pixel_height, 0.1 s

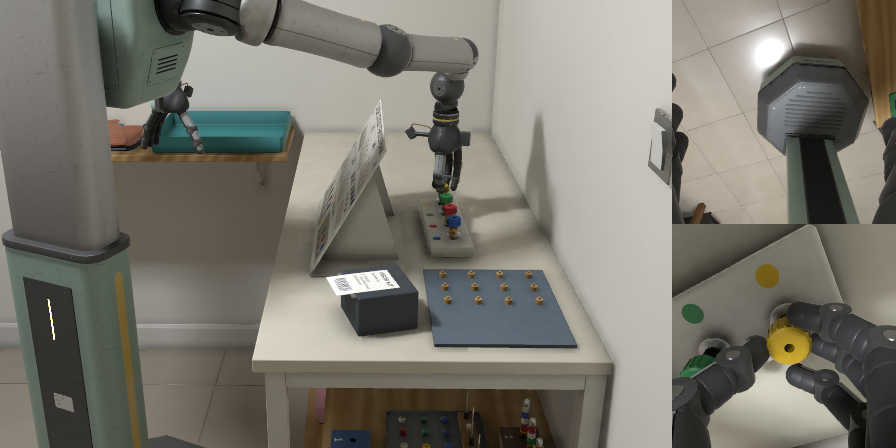R 245 643 1853, 0 100 0, 37 0 93, 23, tips 0 -18 144, 23 11 144, 0 23 147, -23 7 143. L -407 584 2006, 0 100 0, 90 0 -44, 126, tips 0 76 145, 23 -74 147, 0 -74 147, -23 -74 147. Base. Camera 721, 0 37 93, 100 1 0

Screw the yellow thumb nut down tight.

R441183079500523500485t500517493i500497499m500479493r500498500 L173143137500500500500 B500500500
